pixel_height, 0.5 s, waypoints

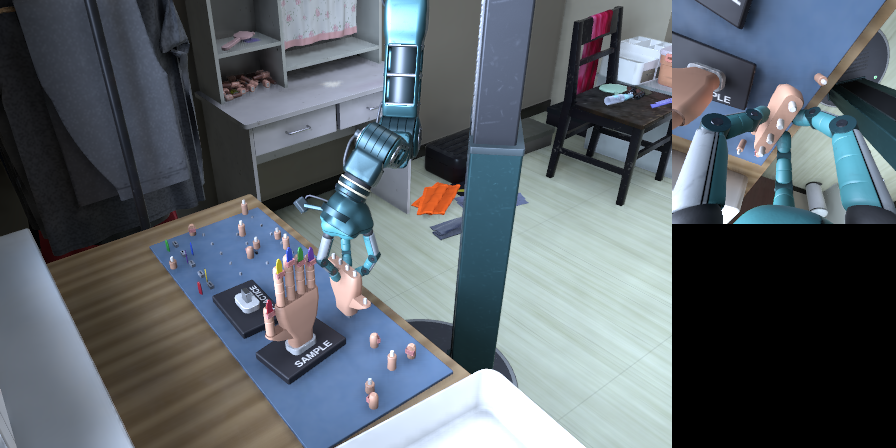R -2 666 899, 0 100 0, 82 0 57, 26, tips 0 -27 152, 16 9 150, -16 9 150. Base. Camera 783, -2 53 85, 100 4 0

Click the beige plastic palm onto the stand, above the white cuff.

R305233166500501500485t500518493i492492495m507492495 B500500501
